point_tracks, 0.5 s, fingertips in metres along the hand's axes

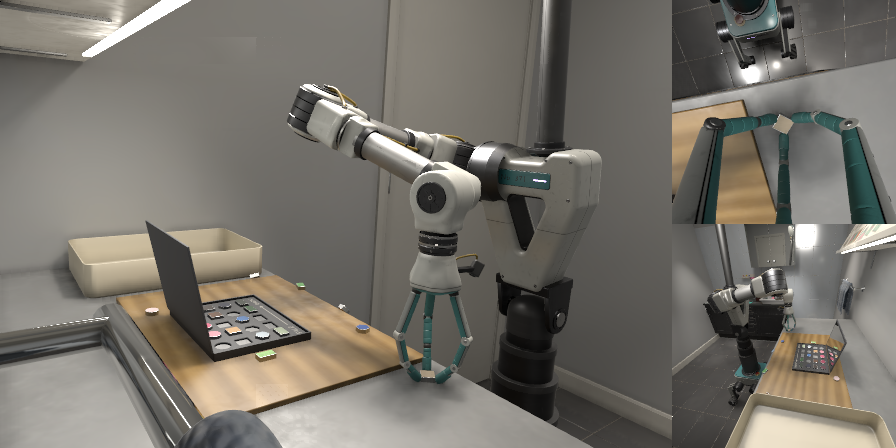R 150 243 803, -4 98 18, -10 17 -98, 24, tips 0 -18 199, 17 9 199, -16 9 199. Base. Camera 1228, 4 -98 -18
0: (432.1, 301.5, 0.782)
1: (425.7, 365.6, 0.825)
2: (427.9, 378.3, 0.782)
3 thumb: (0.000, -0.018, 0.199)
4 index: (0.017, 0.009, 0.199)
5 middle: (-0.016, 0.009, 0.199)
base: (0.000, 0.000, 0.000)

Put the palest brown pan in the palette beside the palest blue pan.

0: (381.0, 280.0, 0.795)
1: (375.4, 346.1, 0.830)
2: (378.4, 353.7, 0.801)
3 thumb: (0.000, -0.012, 0.197)
4 index: (0.009, 0.005, 0.196)
5 middle: (-0.008, 0.005, 0.196)
